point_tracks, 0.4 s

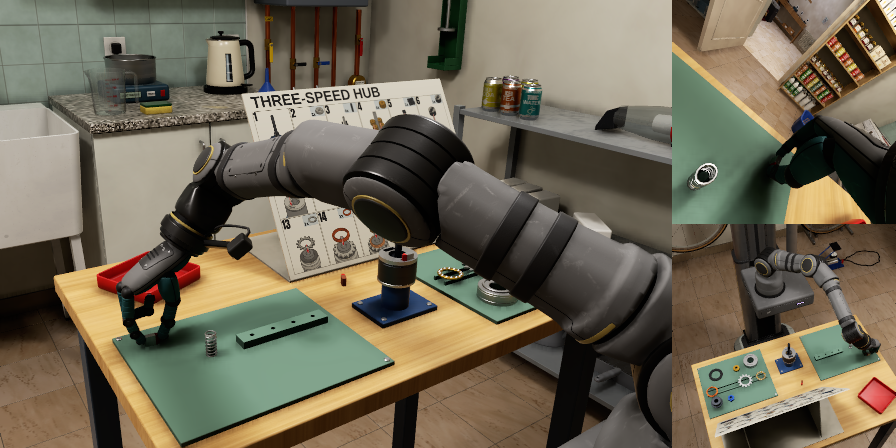R -227 134 772, -3 93 36, -89 14 -43, 6, tips 12 26 105, 13 52 106, 6 37 57. Base. Camera 422, 3 -93 -36
0: (142.3, 242.0, 0.730)
1: (161.1, 329.8, 0.778)
2: (139.6, 334.4, 0.767)
3: (0.012, 0.026, 0.105)
4: (0.013, 0.052, 0.106)
5: (0.006, 0.037, 0.057)
base: (0.000, 0.000, 0.000)

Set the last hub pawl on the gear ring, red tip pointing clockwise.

0: (174.2, 207.7, 0.735)
1: (187.6, 299.0, 0.779)
2: (171.5, 302.0, 0.770)
3: (0.013, 0.034, 0.103)
4: (0.014, 0.045, 0.103)
5: (0.006, 0.037, 0.055)
